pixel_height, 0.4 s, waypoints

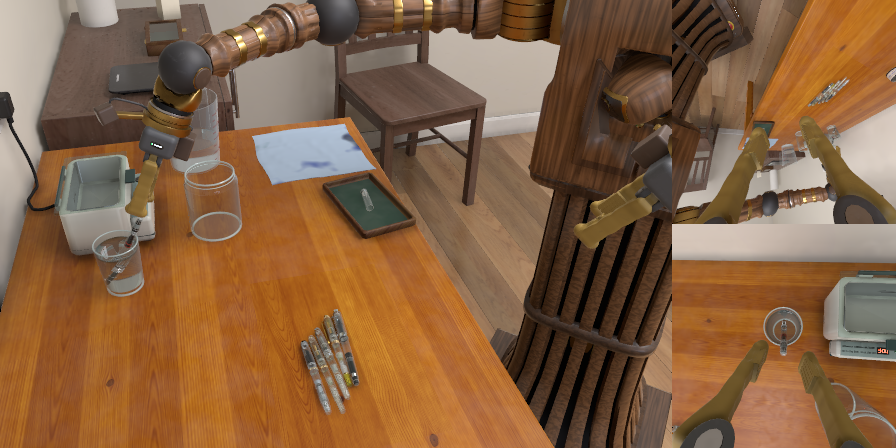R -290 514 789, -40 90 -19, -8 17 98, 40. L 298 409 582, -45 82 34, -59 1 -81, 40. Camera 666, 0 58 81, 100 0 0

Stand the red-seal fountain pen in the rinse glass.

R166149222500500500500 L599219256500500500500
